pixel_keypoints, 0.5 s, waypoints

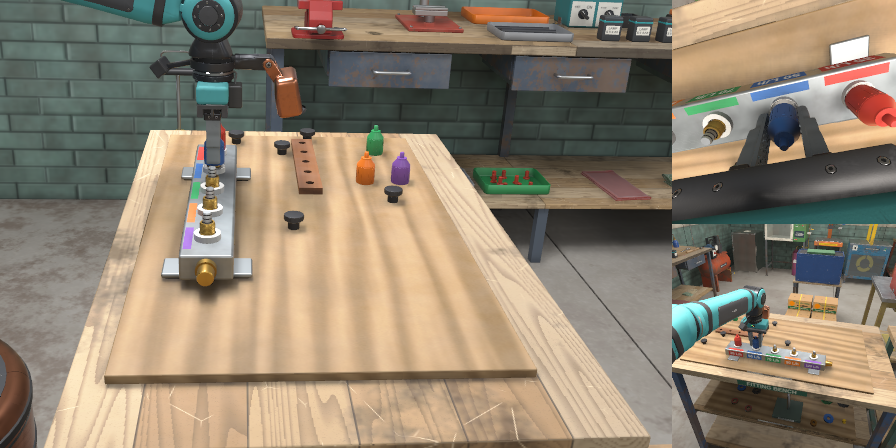R -197 -116 1342, -5 92 39, -10 -40 91, 31. Camera 525, 5 -92 -40

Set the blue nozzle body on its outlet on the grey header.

R377283501369397505386387497
